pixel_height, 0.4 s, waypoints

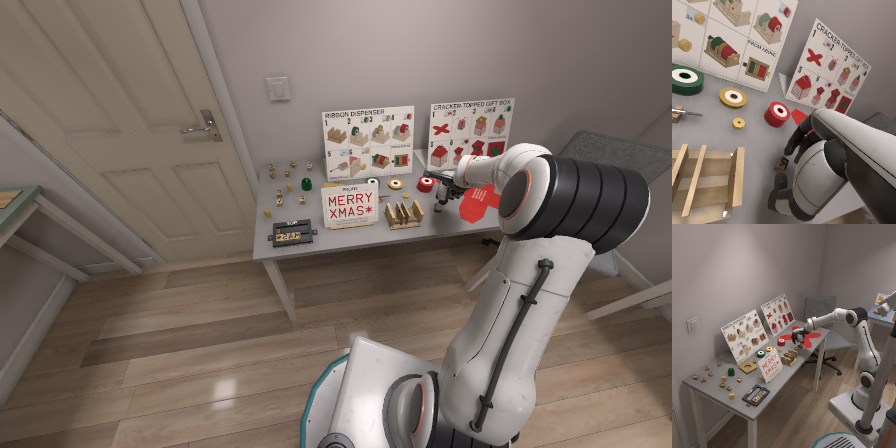R 406 659 650, -3 100 -1, 37 1 93, 19, tips 24 38 155, 24 95 156, 9 62 105, -14 57 93, -30 56 84. Base. Camera 722, 0 77 64, 100 0 0

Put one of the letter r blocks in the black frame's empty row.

R437205021501508497501t500500500i500499501m500500500r500500500l500500500
